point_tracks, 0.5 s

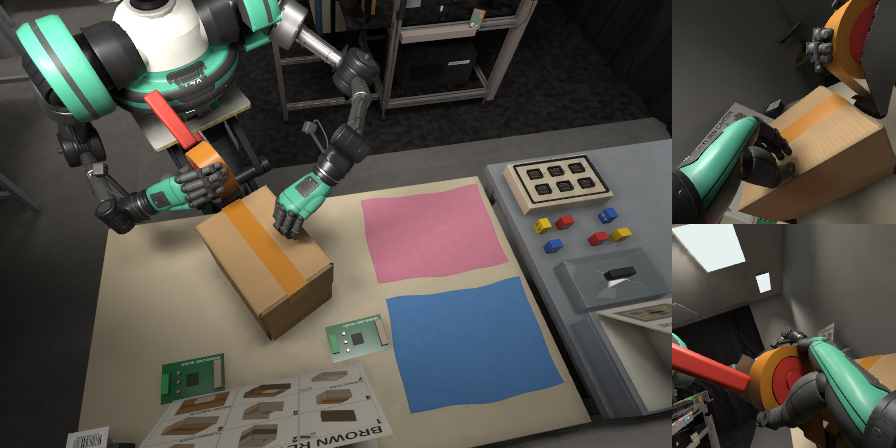R -286 -126 830, 65 -56 52, 67 10 -73, 96, tips 24 -5 124, 19 112 119, 2 113 123, -11 109 121, -29 107 101. L -101 -1 816, -22 64 73, 74 -38 55, 9, tips 15 -35 124, 21 -59 125, 4 -59 126, -12 -61 121, -27 -63 109. Base. Camera 1711, 0 -51 -86
0: (157.5, 194.1, 0.768)
1: (195.4, 166.3, 0.872)
2: (217.4, 165.5, 0.787)
3: (0.024, -0.005, 0.124)
4: (0.019, 0.112, 0.119)
5: (0.002, 0.113, 0.123)
6: (-0.011, 0.109, 0.121)
7: (-0.029, 0.107, 0.101)
10: (296.5, 182.9, 0.728)
11: (293.8, 220.2, 0.824)
12: (283.0, 225.2, 0.808)
13: (0.015, -0.035, 0.124)
14: (0.021, -0.059, 0.125)
15: (0.004, -0.059, 0.126)
16: (-0.012, -0.061, 0.121)
17: (-0.027, -0.063, 0.109)
base: (0.000, 0.000, 0.000)

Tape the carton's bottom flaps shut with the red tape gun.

0: (158.7, 195.7, 0.772)
1: (197.3, 168.6, 0.874)
2: (216.8, 166.4, 0.794)
3: (0.005, 0.026, 0.123)
4: (0.022, 0.097, 0.124)
5: (0.009, 0.092, 0.125)
6: (-0.010, 0.103, 0.122)
10: (297.2, 185.7, 0.734)
11: (296.6, 221.2, 0.834)
12: (281.5, 228.3, 0.811)
13: (0.013, -0.024, 0.126)
14: (0.021, -0.060, 0.126)
15: (0.004, -0.060, 0.126)
16: (-0.012, -0.061, 0.122)
